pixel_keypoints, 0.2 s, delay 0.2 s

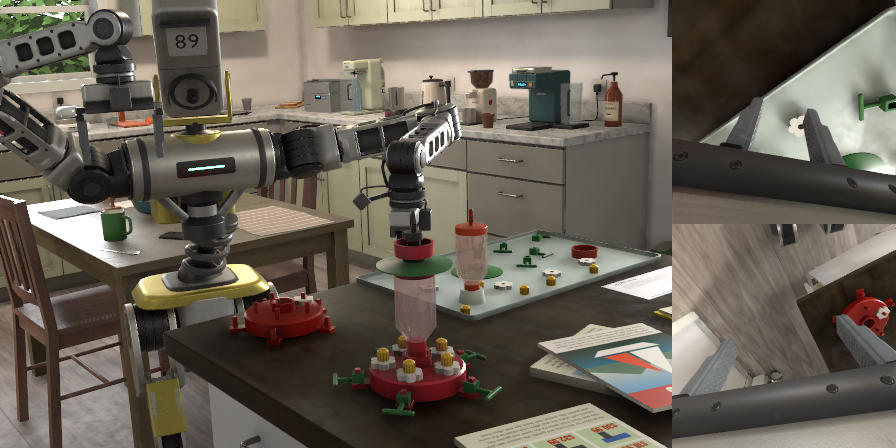R -361 -119 1422, 5 97 22, 93 -13 34, 110. L 134 84 1552, 4 98 21, 22 -21 95, 46. Base. Camera 486, -5 -97 -22

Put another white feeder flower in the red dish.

R281288500 L590477515596562515586576517
